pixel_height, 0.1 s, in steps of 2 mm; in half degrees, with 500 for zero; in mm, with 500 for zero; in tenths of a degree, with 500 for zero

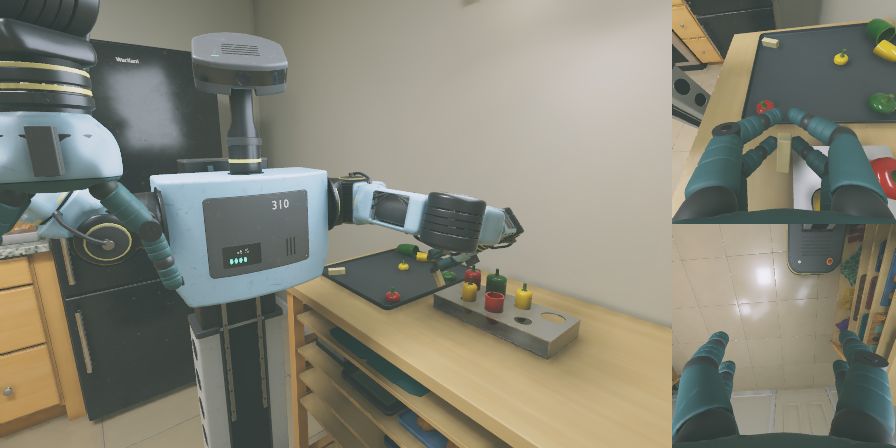R -209 111 264, 0 100 0, 84 0 54, 112, tips 19 -66 131, 19 66 131, -19 66 131, -19 -66 131. L 270 332 914, -52 62 59, 80 11 59, 3, tips 19 11 129, 19 -8 129, -19 -14 131, -19 15 131. Base. Camera 1330, 0 23 97, 100 1 0

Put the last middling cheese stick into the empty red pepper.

R080284609500500500500 L459260508527498512500t500500500i500500500m500506498r500494498 B500500500
